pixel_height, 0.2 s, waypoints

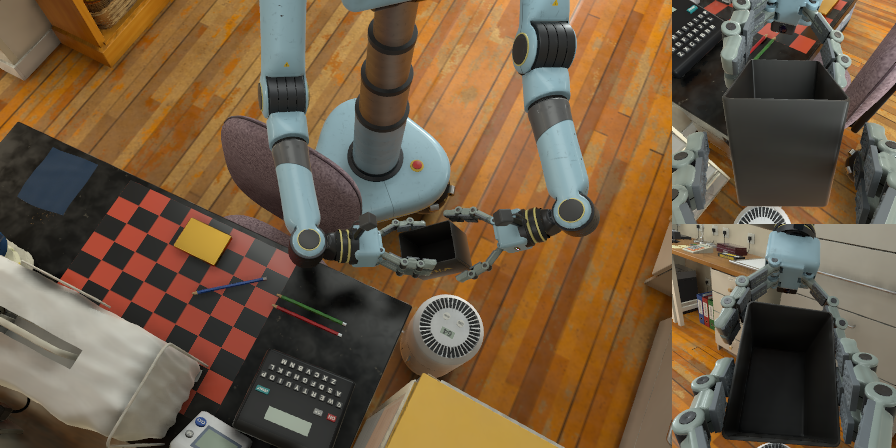R 174 963 347, 99 14 5, 8 -18 -98, 77. L 227 978 350, -82 57 -5, -7 0 100, 104. Camera 1153, 0 93 38, 100 0 0

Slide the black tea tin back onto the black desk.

R424245190500500500490 L461243191
